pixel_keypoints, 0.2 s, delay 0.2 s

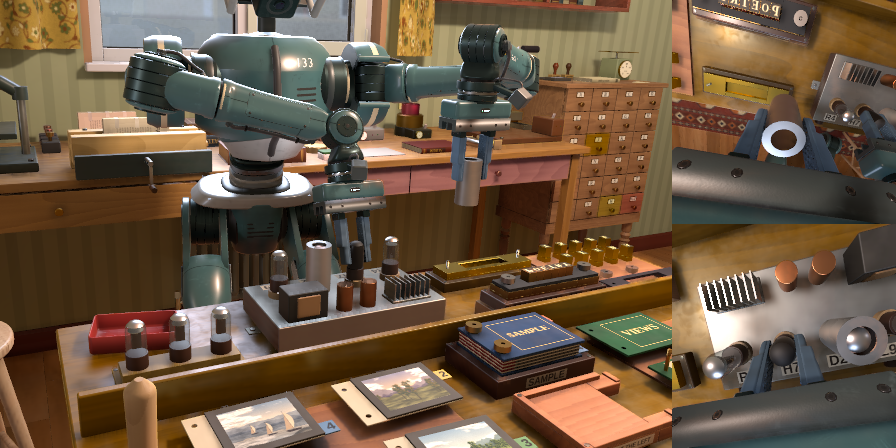R 32 53 1040, 11 99 -2, -90 9 -43, 25. L 225 -87 1074, -4 96 29, -90 9 -43, 39. Camera 1142, 4 -96 -29

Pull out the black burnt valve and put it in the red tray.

R511395486529503485509506488 L639315500619424502643421498
